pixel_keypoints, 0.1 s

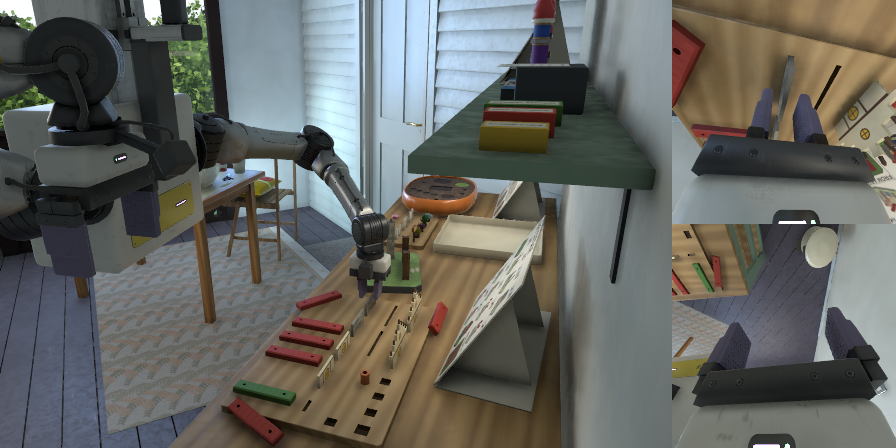R -225 18 524, 2 94 34, -27 33 -91, 94. L 88 176 1355, 2 94 34, 93 10 -34, 28. Base. Camera 690, -2 -94 -34

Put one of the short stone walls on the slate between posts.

L533545505542610505524606505 B500500500
